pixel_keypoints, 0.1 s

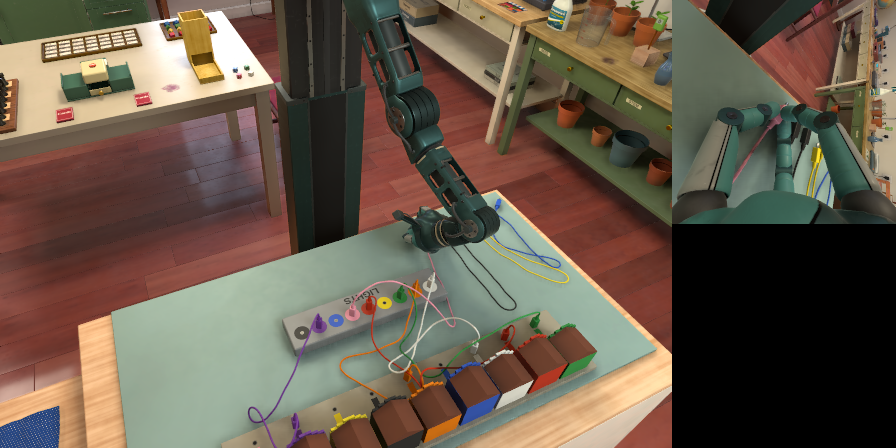R 208 -1 1192, -8 -17 98, 84 -55 -3, 5, tips 0 -14 152, 4 2 150, -12 7 152. Base. Camera 1708, 0 -72 -70

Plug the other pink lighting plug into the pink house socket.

R596512500580501500586495500t500507496i496498497m508495495 B500500500
